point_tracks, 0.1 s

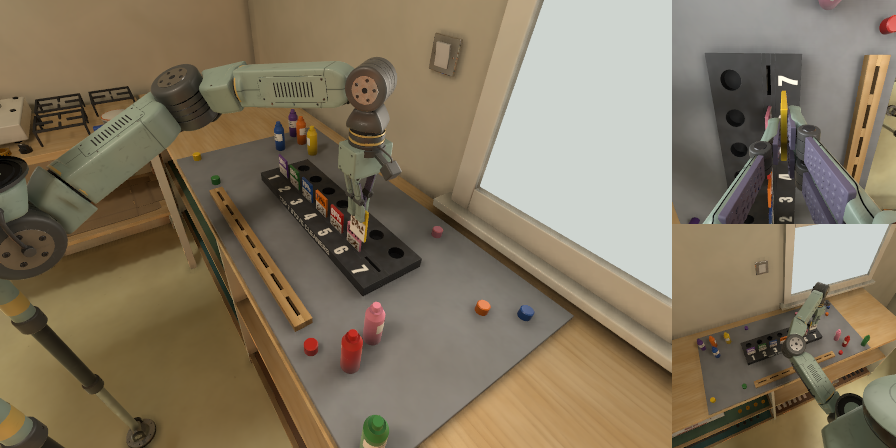R 49 -30 691, -3 77 63, -84 32 -44, 5. Base. Camera 606, 2 -77 -64
0: (363.9, 155.0, 0.615)
1: (363.9, 206.3, 0.696)
2: (354.0, 210.1, 0.685)
base: (0.000, 0.000, 0.000)

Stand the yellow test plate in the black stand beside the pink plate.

0: (379.7, 173.6, 0.629)
1: (377.4, 222.0, 0.710)
2: (369.8, 225.2, 0.701)
